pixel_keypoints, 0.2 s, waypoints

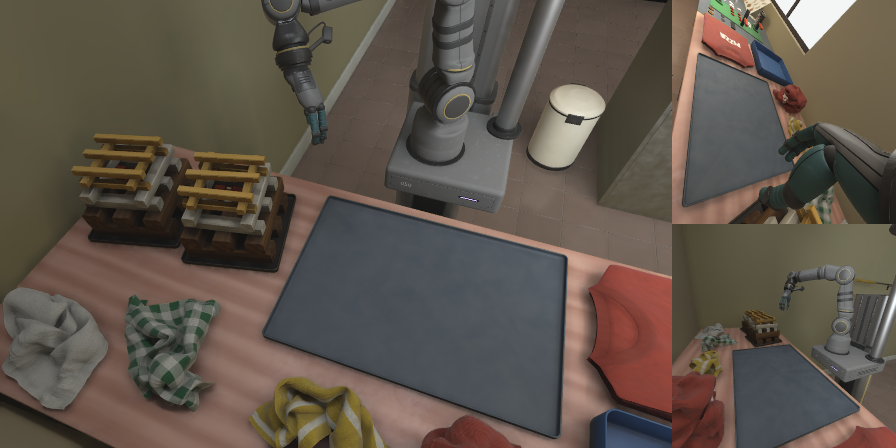R -41 -181 797, 3 60 80, 33 75 -58, 46, tips 13 10 104, 18 69 105, 3 69 105. Base. Camera 790, -3 -60 -80

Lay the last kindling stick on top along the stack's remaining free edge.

R477275502476341504487376500t500500500i500500500m500500500 B501500500
